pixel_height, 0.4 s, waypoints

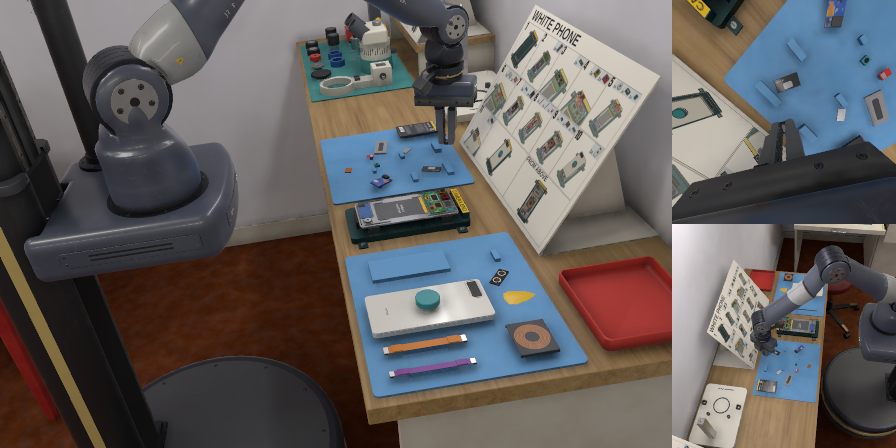R 157 539 1132, 1 100 1, -94 0 35, 8. Base. Camera 593, -6 53 84, 99 12 0

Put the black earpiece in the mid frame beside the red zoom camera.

R447164070500468499498 B500500500
